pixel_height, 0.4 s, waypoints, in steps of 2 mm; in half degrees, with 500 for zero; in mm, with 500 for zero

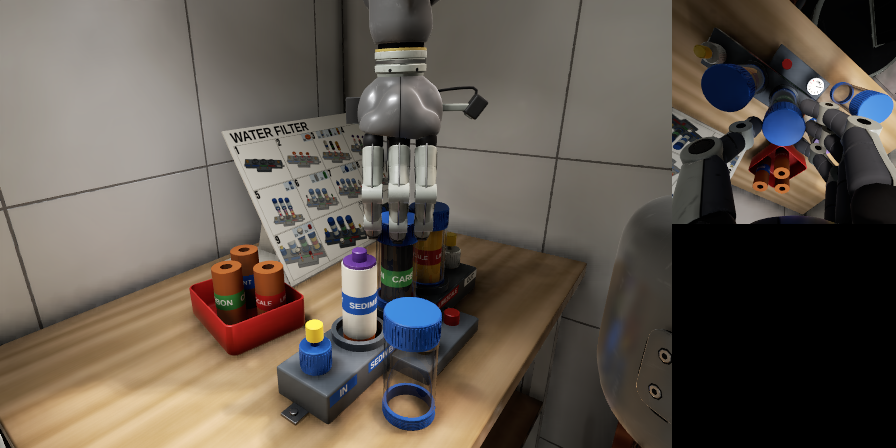R 77 182 529, 1 100 0, -13 0 -99, 57, tips 0 -42 176, 30 29 178, 0 39 178, -30 28 178. Camera 1081, -1 34 94, 100 3 0

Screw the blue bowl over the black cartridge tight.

R397214450500508500499t500500500i500494500m500500500r500494500
